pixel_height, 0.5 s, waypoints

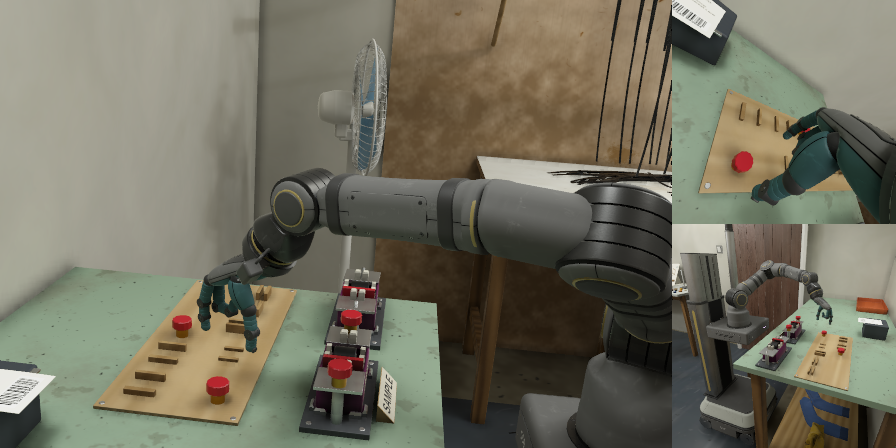R -110 390 783, 0 100 0, -78 0 62, 46, tips 13 -1 105, 13 79 105, 5 37 62. Base. Camera 485, 2 30 96, 100 -6 0

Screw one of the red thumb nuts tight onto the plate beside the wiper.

R218342086501496500501t500500500i500500500m500500499 B500500500
